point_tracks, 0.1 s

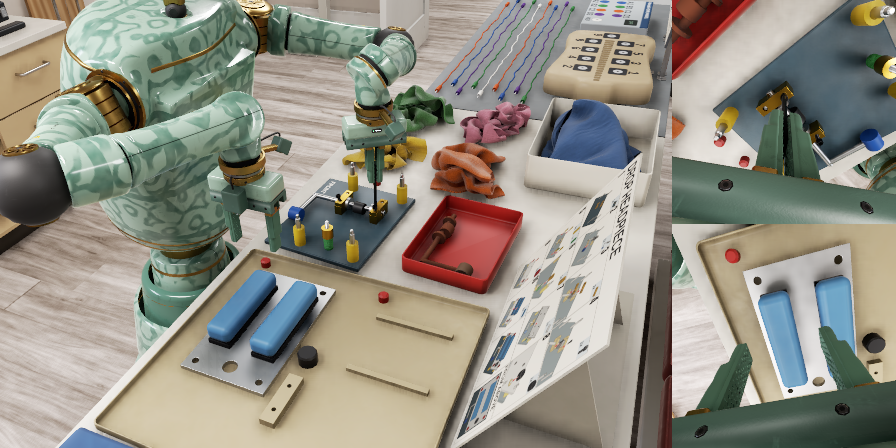R -131 23 1024, 6 82 57, 90 21 -39, 64. L 74 -93 1204, 5 81 58, -98 14 -11, 4. Base. Camera 737, -6 -82 -57
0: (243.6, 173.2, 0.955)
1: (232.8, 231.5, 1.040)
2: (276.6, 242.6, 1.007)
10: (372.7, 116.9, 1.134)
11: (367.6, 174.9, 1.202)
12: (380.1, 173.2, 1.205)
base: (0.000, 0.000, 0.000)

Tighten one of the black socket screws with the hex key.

0: (243.4, 173.3, 0.955)
1: (232.7, 231.5, 1.040)
2: (276.5, 242.6, 1.007)
10: (372.7, 116.8, 1.131)
11: (368.7, 174.8, 1.200)
12: (379.1, 173.4, 1.202)
